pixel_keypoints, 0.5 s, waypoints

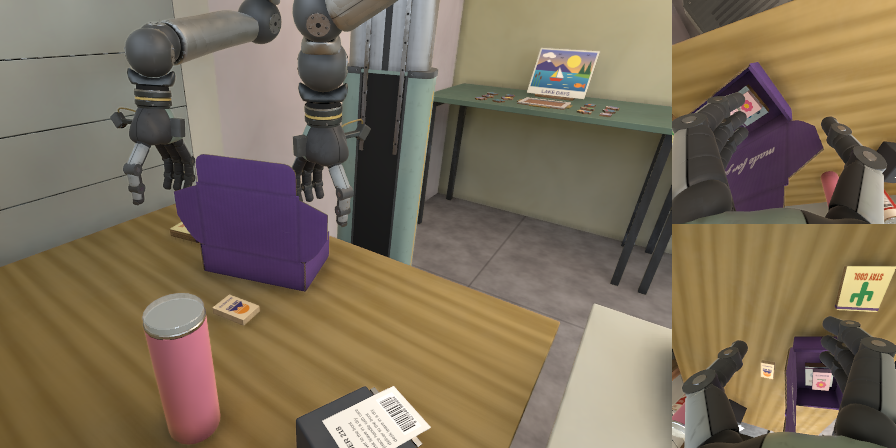R -327 -65 783, -7 94 32, 30 -29 91, 87, tips 0 -53 145, 23 51 146, 0 51 146, -23 51 146. L -20 -35 748, 0 87 49, 56 41 -72, 88, tips 0 54 145, 23 -52 146, 0 -52 146, -23 -52 146. Base. Camera 464, 2 -89 -45

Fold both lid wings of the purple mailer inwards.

R319347499302456496343436502t500500500i500500500m500500500r500500500 L495357395499492397494438430t500500500i500500500m500500500r500500500 B500500500
